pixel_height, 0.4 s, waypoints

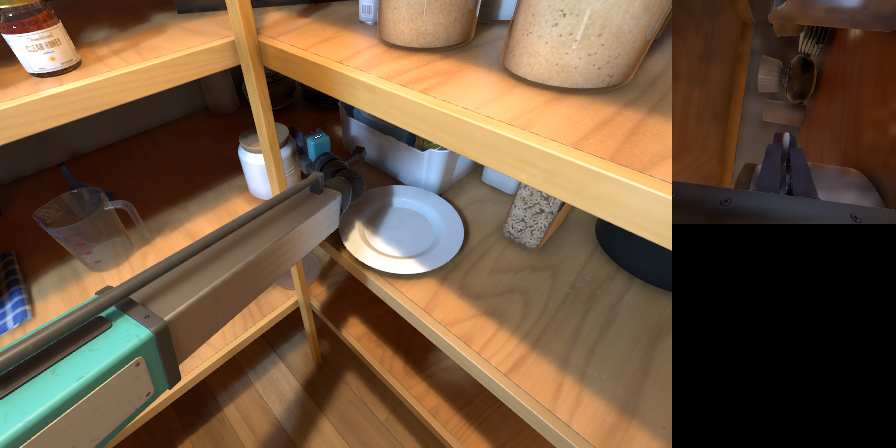R -142 462 799, -54 0 84, 0 100 0, 7. Camera 565, -4 71 71, 100 6 0

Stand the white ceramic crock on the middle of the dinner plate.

R289125128500500500493
